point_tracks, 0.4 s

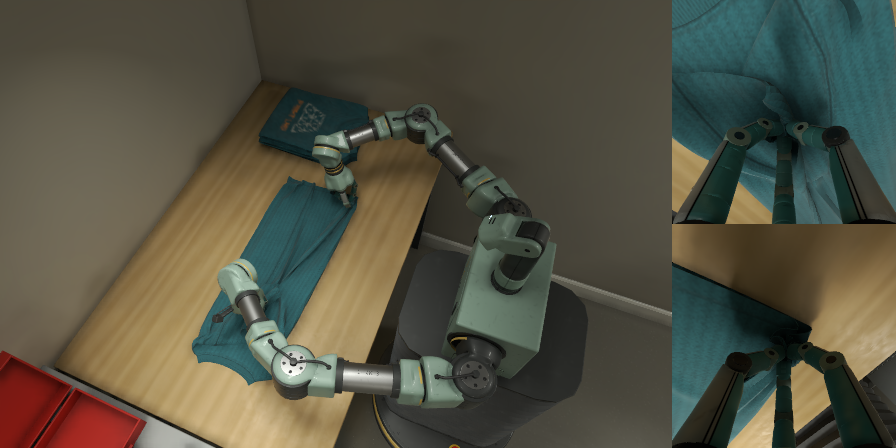R 38 -78 1559, 27 60 75, 89 15 -44, 3, tips 0 -6 146, 9 6 146, -10 6 146. L -233 259 1348, 2 54 84, -93 -30 22, 3, tips 0 11 146, 8 -4 146, -8 -4 146. Base. Camera 1297, -3 -54 -84
0: (336.7, 174.7, 1.469)
1: (343.2, 199.0, 1.564)
2: (349.6, 199.9, 1.554)
3: (0.000, -0.006, 0.146)
4: (0.009, 0.006, 0.146)
5: (-0.010, 0.006, 0.146)
10: (245.4, 296.7, 1.247)
11: (249.5, 312.7, 1.350)
12: (256.6, 315.4, 1.345)
13: (0.000, 0.011, 0.146)
14: (0.008, -0.004, 0.146)
15: (-0.008, -0.004, 0.146)
base: (0.000, 0.000, 0.000)

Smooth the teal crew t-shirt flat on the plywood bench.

0: (335.8, 174.0, 1.468)
1: (335.5, 197.4, 1.574)
2: (356.0, 200.2, 1.542)
3: (0.000, -0.034, 0.146)
4: (0.031, 0.018, 0.147)
5: (-0.031, 0.018, 0.146)
10: (244.4, 295.9, 1.246)
11: (240.4, 308.9, 1.355)
12: (264.1, 317.9, 1.338)
13: (0.000, 0.036, 0.146)
14: (0.031, -0.018, 0.147)
15: (-0.031, -0.018, 0.147)
